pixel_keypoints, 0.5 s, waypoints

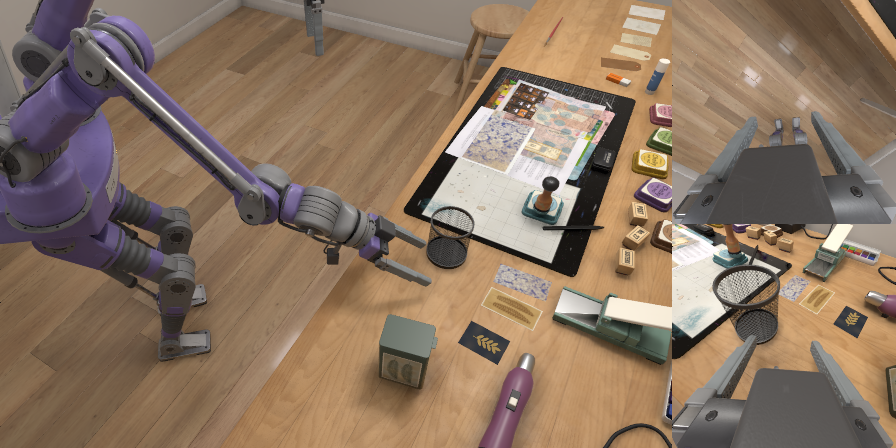R 163 71 972, 82 39 42, -1 74 -67, 80. L -48 -420 1158, 4 67 74, 25 71 -66, 80. Camera 819, -4 -67 -74

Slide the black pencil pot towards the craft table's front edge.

R536498544580505540586563543 L474148500
